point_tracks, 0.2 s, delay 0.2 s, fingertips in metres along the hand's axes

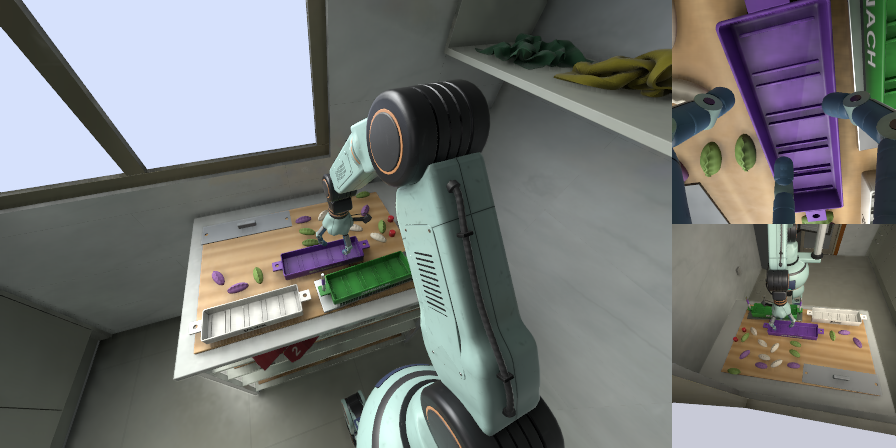R 5 62 793, -2 64 76, -44 68 -58, 75, tips 0 -51 146, 36 21 147, -37 21 147. Base. Camera 1552, 0 -65 -76
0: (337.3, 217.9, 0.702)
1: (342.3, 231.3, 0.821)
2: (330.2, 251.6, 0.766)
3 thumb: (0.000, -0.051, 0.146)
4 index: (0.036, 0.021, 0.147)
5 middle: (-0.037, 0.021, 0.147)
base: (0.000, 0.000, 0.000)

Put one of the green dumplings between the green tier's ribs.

0: (321.6, 210.0, 0.733)
1: (326.3, 226.1, 0.845)
2: (319.4, 240.3, 0.805)
3 thumb: (0.000, -0.033, 0.147)
4 index: (0.027, 0.016, 0.147)
5 middle: (-0.026, 0.015, 0.147)
